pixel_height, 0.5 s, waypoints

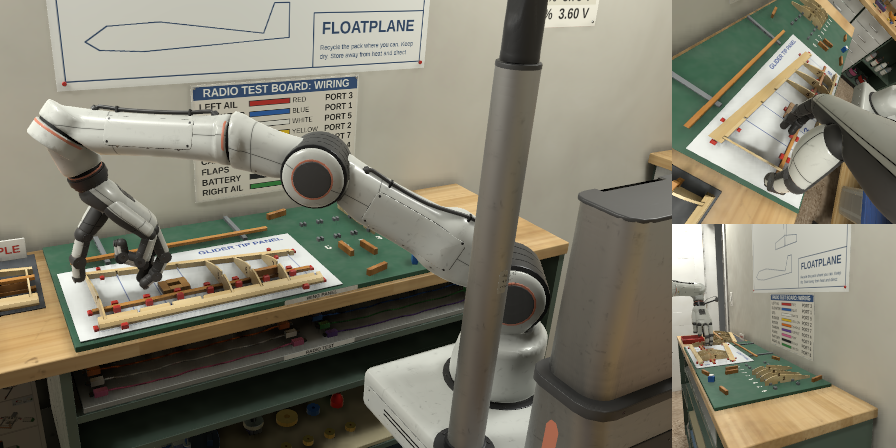R -385 598 1116, -25 96 -12, 84 27 47, 95, tips 21 11 177, 34 127 178, 9 127 178, -14 57 94, -31 56 85. Camera 669, 2 40 92, 100 -4 0

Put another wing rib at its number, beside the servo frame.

R135249105500489499461t500518500i500477500m500476500r500500500l500500500
